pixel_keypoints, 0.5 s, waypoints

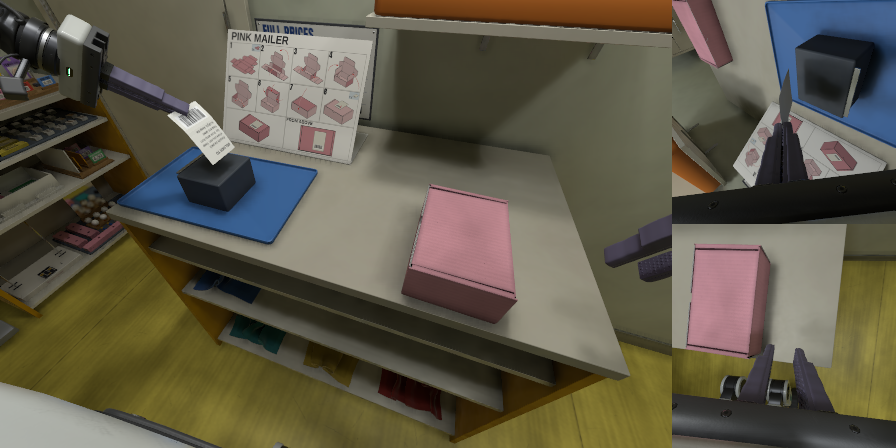R 344 43 311, -11 49 86, 90 41 -12, 28. L -299 -220 522, 75 24 62, -66 35 67, 0. Base. Head 16 45. Camera 1218, 0 -71 -71

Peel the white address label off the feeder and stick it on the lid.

R906467502 L322286405399346414402339420 E499500
